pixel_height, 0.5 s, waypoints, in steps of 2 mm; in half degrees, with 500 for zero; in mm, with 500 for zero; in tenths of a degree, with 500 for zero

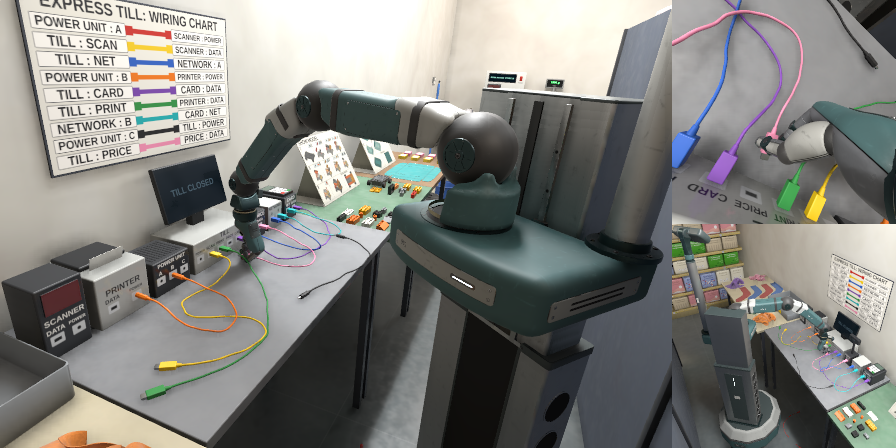R -246 530 1081, -50 80 35, 65 61 -45, 0, tips 46 39 121, 20 47 121, 5 37 70. Base. Camera 1343, 2 36 93, 100 -5 0

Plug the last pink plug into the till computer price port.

R253260408500494499500t494502501i500499499 B500500500
